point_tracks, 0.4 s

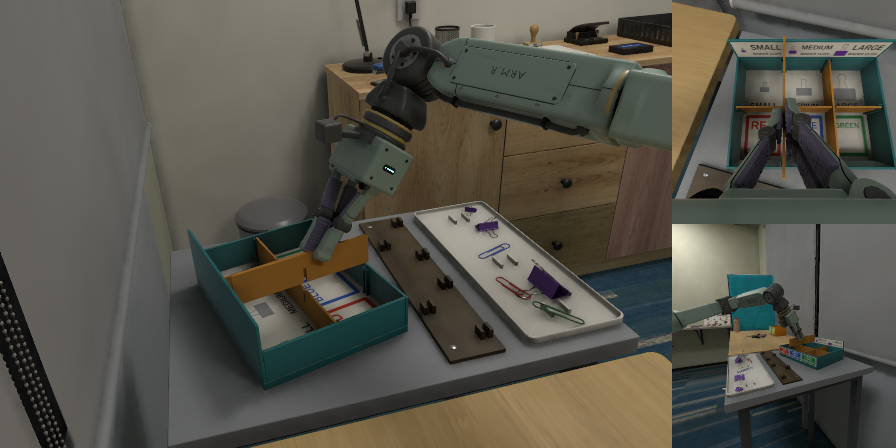R -16 27 687, -47 87 12, -48 -38 79, 2. Base. Camera 441, -5 -89 -46
0: (368.6, 158.5, 0.672)
1: (326.1, 248.4, 0.678)
2: (317.8, 241.1, 0.696)
base: (0.000, 0.000, 0.000)

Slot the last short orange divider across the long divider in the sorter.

0: (369.0, 171.9, 0.679)
1: (326.3, 260.2, 0.687)
2: (318.7, 253.2, 0.703)
